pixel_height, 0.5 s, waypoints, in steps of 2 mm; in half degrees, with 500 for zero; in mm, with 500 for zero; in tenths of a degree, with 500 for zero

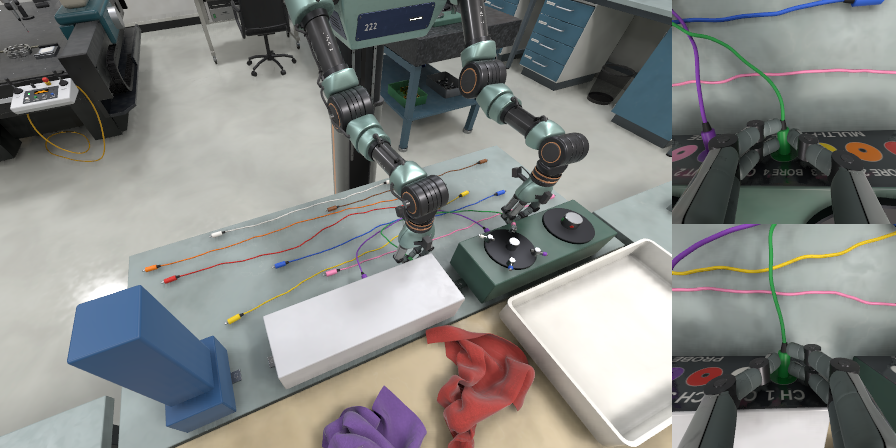R 175 661 438, 5 100 3, 89 -6 45, 5, tips 0 -12 145, 12 10 146, -12 11 146. L 488 661 566, -6 100 -2, 96 6 27, 5, tips 0 11 145, 12 -11 147, -12 -11 146. Base. Camera 1571, -2 76 65, 100 3 0

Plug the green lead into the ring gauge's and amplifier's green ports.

R410258455500500500507t500496500i500504500m500504500 L513219454500500500522t500512500i500488500m500489500 B499500500
